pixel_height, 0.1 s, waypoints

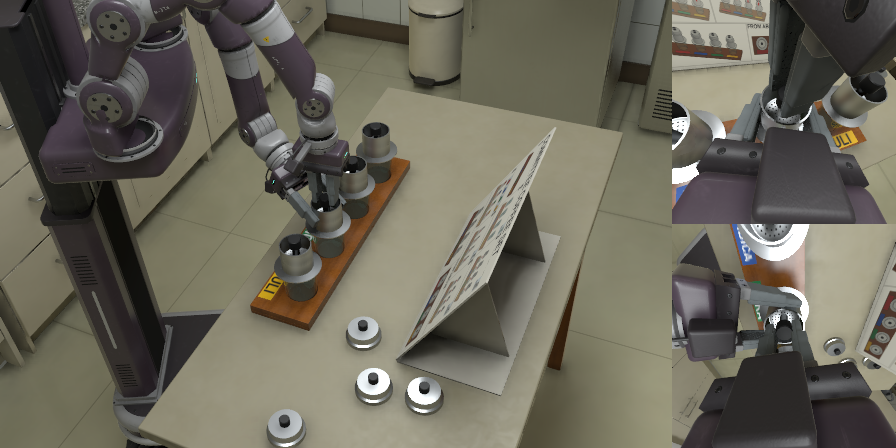R -88 976 1155, 0 100 0, 94 0 -35, 23. L -89 1017 1155, 59 44 -67, -75 0 -66, 59. Base. Camera 1137, -5 67 74, 100 7 0

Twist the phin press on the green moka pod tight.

R324194161500501500488 L325210120499499500492 B500500500
